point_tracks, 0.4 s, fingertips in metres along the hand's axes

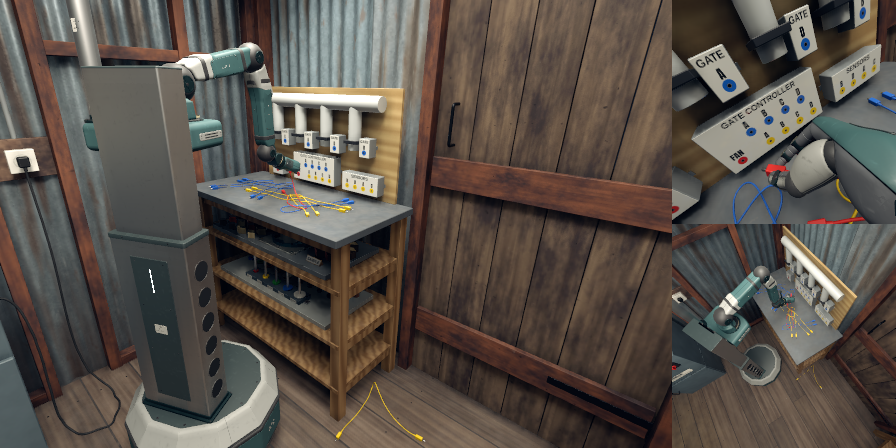R -214 -254 1709, -19 15 97, 97 19 16, 1, tips 15 35 124, 16 57 125, 7 45 63. Base. Camera 1325, 1 -93 -35
0: (291.6, 161.1, 1.593)
1: (287.5, 168.7, 1.707)
2: (291.9, 169.6, 1.711)
3 thumb: (0.015, 0.035, 0.124)
4 index: (0.016, 0.057, 0.125)
5 middle: (0.007, 0.045, 0.063)
base: (0.000, 0.000, 0.000)

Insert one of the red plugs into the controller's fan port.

0: (288.4, 160.8, 1.603)
1: (286.7, 162.6, 1.721)
2: (289.9, 165.4, 1.723)
3 thumb: (0.017, 0.053, 0.117)
4 index: (0.019, 0.038, 0.117)
